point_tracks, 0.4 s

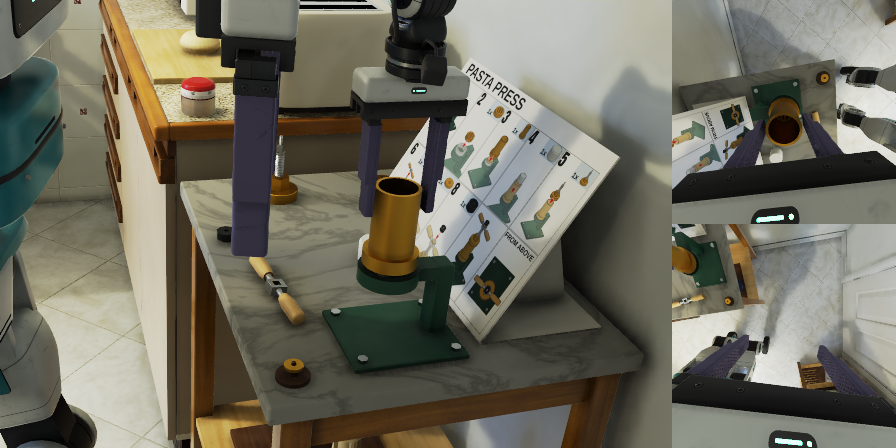R -61 -22 661, -8 89 46, 3 46 -89, 128. L 75 -27 1069, -8 89 46, -95 7 -30, 68. Base. Camera 658, 8 -89 -45
0: (261.4, 38.7, 0.607)
1: (259.6, 156.1, 0.727)
2: (248.5, 240.5, 0.596)
10: (407.1, 108.8, 1.014)
11: (362.1, 203.7, 1.056)
12: (428.7, 199.2, 1.082)
base: (0.000, 0.000, 0.000)

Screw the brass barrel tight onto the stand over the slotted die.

0: (261.6, 38.3, 0.607)
1: (259.8, 155.8, 0.727)
2: (248.8, 240.1, 0.596)
10: (407.1, 108.6, 1.015)
11: (370.8, 204.7, 1.055)
12: (420.1, 197.6, 1.084)
